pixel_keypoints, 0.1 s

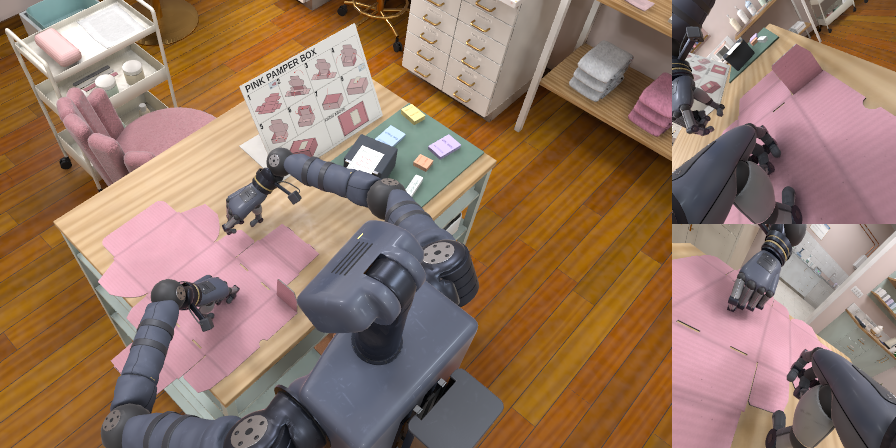R -249 16 1662, -18 65 74, -80 34 -49, 26, tips 17 19 107, 16 75 108, 6 43 74, -10 40 66, -21 39 60. L -288 215 1557, -3 57 82, -68 59 -44, 26, tips 16 -19 106, 16 -75 107, 6 -44 74, -10 -40 66, -21 -39 60. Base. Camera 2233, 3 -59 -81

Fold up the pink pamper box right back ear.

R409462502415502503397512501t500500500i500500500m500500500r500500500l501499500 L379597511376643508393622511t499502503i497485505m500500501r500500500l500501499 B500500500
